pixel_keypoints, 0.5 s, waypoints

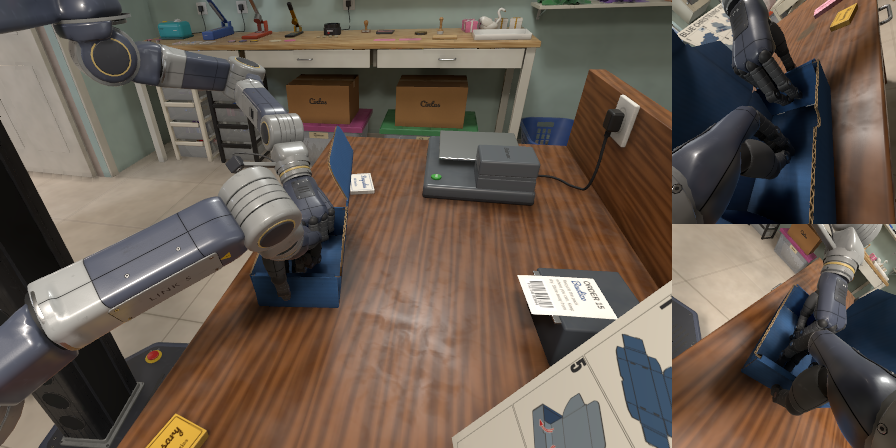R -75 96 611, 5 84 54, 8 -55 83, 25, tips 15 29 123, 24 69 125, 7 69 125, -10 41 63, -21 40 57. L -53 55 718, 10 91 40, -38 -34 86, 0, tips 14 -47 122, 21 -49 125, 5 -47 124, -10 -43 56, -22 -42 51. Base. Camera 448, -4 -84 -54

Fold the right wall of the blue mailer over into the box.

R442494497451598511453581485t500503500i499495499m500496499r500500501l500500500 L463457506470544508473550508t505477488i499513494m500511493r500500500l500500500 B500500500
